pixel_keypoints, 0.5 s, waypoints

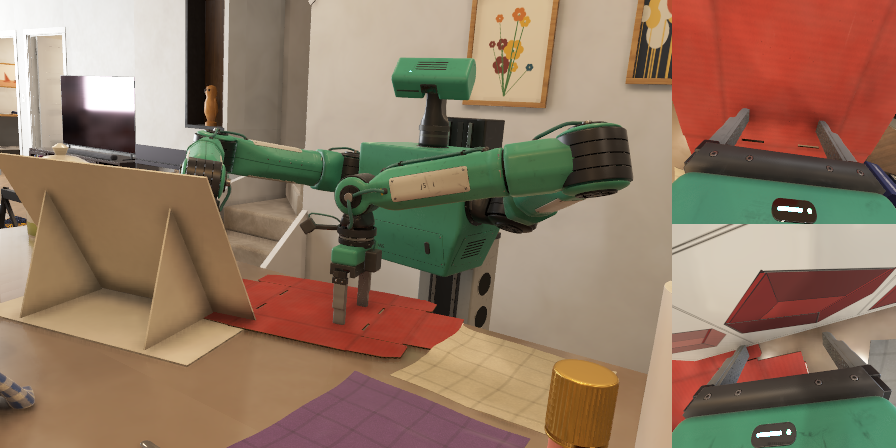R -273 123 1021, -14 99 2, -88 -13 46, 110. L 28 152 1013, -6 98 19, 41 -15 90, 100. Base. Camera 1286, 6 -98 -20

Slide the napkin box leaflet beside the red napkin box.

R357507486374616485321594487 L519534501527614504500644500
